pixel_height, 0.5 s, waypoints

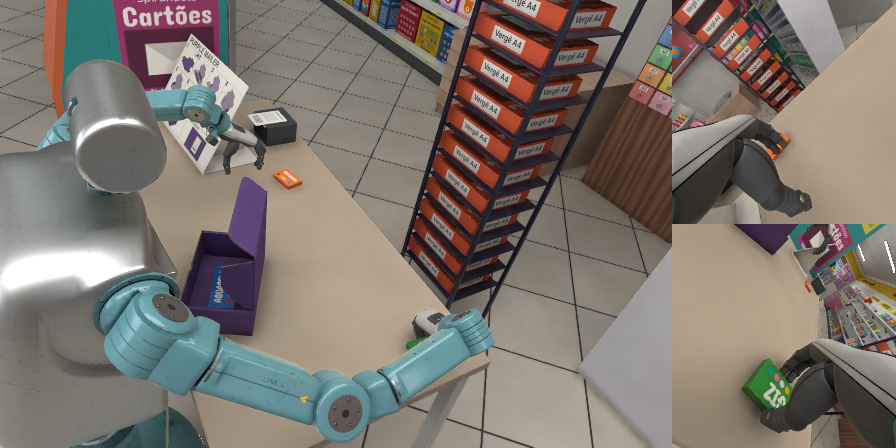R 320 875 654, 22 97 9, -38 0 92, 52, tips 15 13 125, 21 79 125, 4 80 125. L -155 768 1114, 0 100 0, -87 0 -49, 72, tips 15 -4 124, 21 -90 126, 4 -90 125. Base. Camera 897, 8 64 76, 99 -13 0

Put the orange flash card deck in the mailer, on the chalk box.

R424337057500511504484t501515498i500491499m500494499 L263165099500489500501t500500500i500500500m500499500 B500500500
